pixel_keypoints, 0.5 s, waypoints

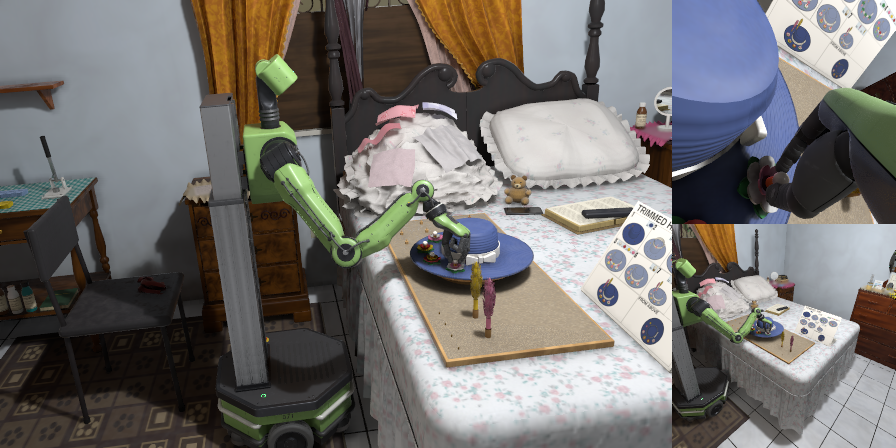R 353 104 1760, -2 99 16, 91 8 -40, 4, tips 15 33 124, 16 60 125, 6 45 63, -10 42 56. Base. Camera 872, -7 -93 -36

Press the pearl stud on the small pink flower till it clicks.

R620491500613550501623551499t500497500i499504500m500500504r500499506 B500500500
